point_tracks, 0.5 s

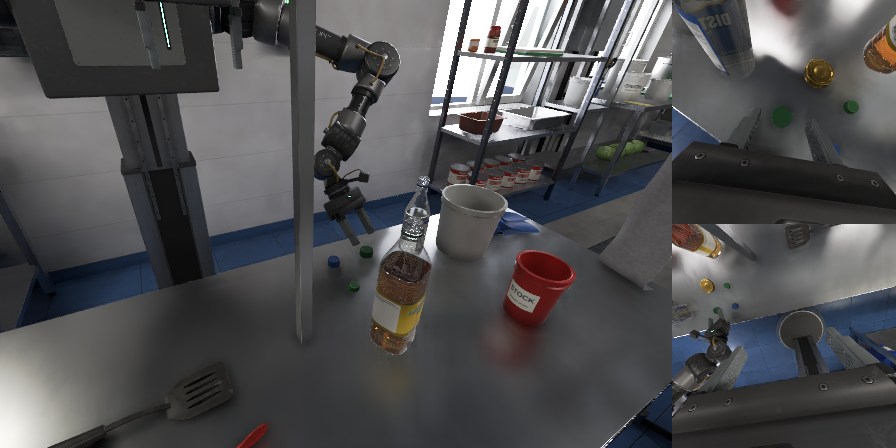R -215 -255 511, -5 85 52, -88 21 -43, 110. L 70 29 872, 48 87 8, -60 39 -70, 63. Camera 533, 5 -85 -52
0: (182.2, -38.0, 0.449)
1: (239.0, 59.6, 0.539)
2: (150.6, 59.5, 0.483)
10: (339.7, 194.1, 0.862)
11: (352.5, 240.6, 0.843)
12: (369.4, 227.7, 0.901)

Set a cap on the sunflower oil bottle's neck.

0: (182.3, -38.0, 0.449)
1: (239.1, 59.5, 0.539)
2: (150.7, 59.4, 0.483)
10: (344.0, 206.6, 0.871)
11: (358.0, 251.9, 0.857)
12: (372.0, 240.2, 0.906)
